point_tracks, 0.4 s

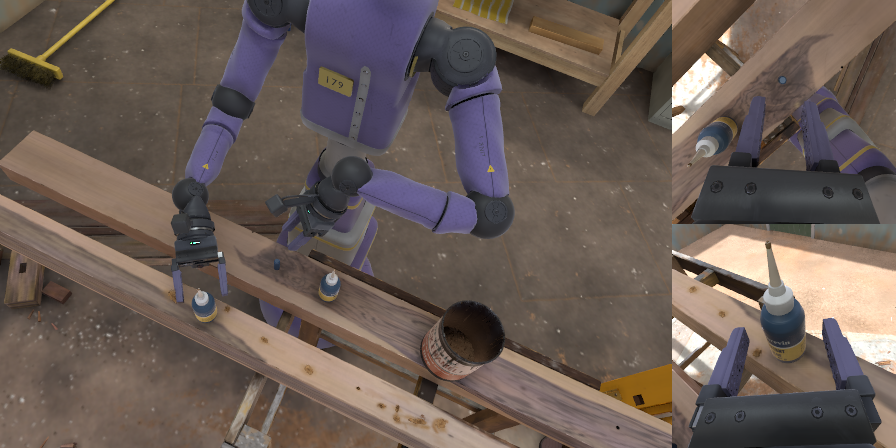R -229 116 813, 20 94 -28, -97 14 -22, 62. L -79 21 857, -58 53 61, -29 -84 46, 30. Camera 1760, 12 -50 -86
0: (193.2, 224.9, 0.846)
1: (225.5, 287.2, 0.822)
2: (176.3, 295.2, 0.804)
10: (329.6, 196.6, 0.784)
11: (287.9, 222.7, 0.869)
12: (294.9, 246.4, 0.846)

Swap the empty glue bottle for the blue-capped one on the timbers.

0: (186.9, 185.9, 0.828)
1: (219.8, 248.2, 0.804)
2: (169.3, 255.7, 0.786)
10: (328.9, 195.7, 0.784)
11: (287.3, 222.0, 0.869)
12: (294.2, 245.6, 0.846)
